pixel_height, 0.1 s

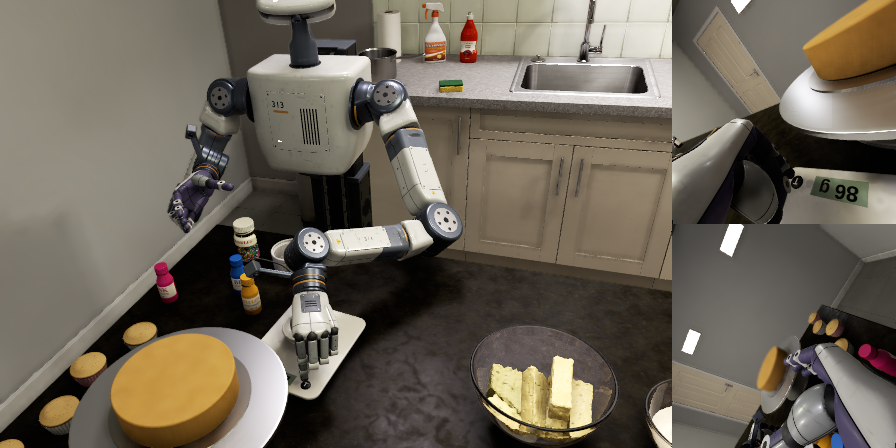R -315 527 987, 60 -10 -79, -77 19 -61, 96, tips 15 -12 123, 21 106 124, 4 106 125, -13 107 122, -28 104 102. L -110 706 668, -6 91 -40, -16 39 91, 0, tips 21 -44 81, 17 -49 125, 6 -44 74, -10 -40 66, -22 -39 59. Camera 749, -4 52 85, 100 8 0

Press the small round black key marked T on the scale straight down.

R204200222500500500500 L304352088500500500500t500500500i500501500m500500500r500500500l499500500
